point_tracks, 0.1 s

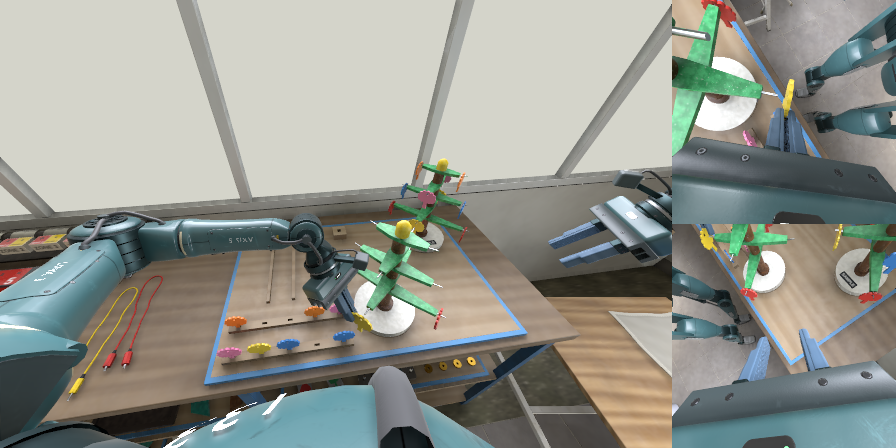R 459 56 452, -56 53 64, 27 -62 74, 42. L 31 192 482, 41 85 32, -59 52 -62, 3. Base. Camera 617, 0 -77 -64
0: (649.6, 218.7, 0.375)
1: (570.5, 262.3, 0.429)
2: (555.8, 240.4, 0.475)
10: (325.7, 268.5, 0.443)
11: (346.4, 316.6, 0.475)
12: (352.3, 308.3, 0.490)
base: (0.000, 0.000, 0.000)

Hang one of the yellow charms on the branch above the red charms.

0: (649.4, 218.7, 0.375)
1: (570.4, 262.2, 0.429)
2: (555.7, 240.4, 0.475)
10: (326.8, 267.6, 0.445)
11: (347.3, 315.1, 0.478)
12: (352.5, 307.9, 0.490)
